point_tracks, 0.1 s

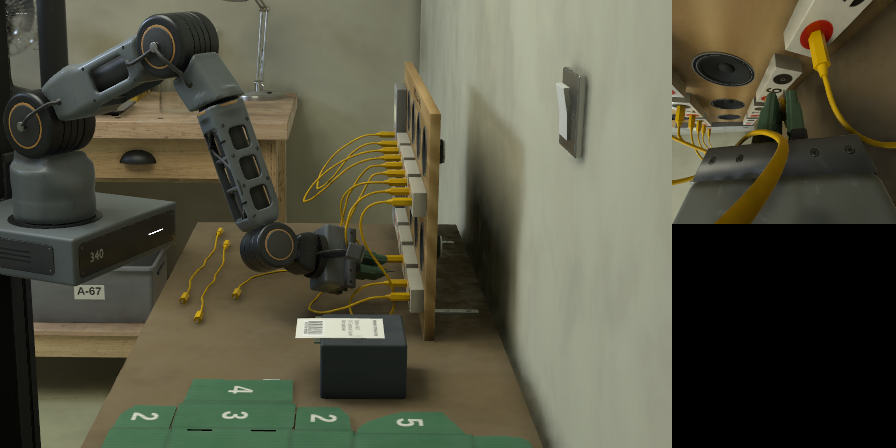R 62 69 1780, 87 18 46, -1 94 -33, 10. Base. Camera 568, 1 -97 -25
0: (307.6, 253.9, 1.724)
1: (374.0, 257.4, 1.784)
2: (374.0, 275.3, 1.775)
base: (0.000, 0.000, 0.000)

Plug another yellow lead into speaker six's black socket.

0: (307.6, 253.7, 1.724)
1: (374.0, 260.1, 1.783)
2: (374.0, 272.1, 1.776)
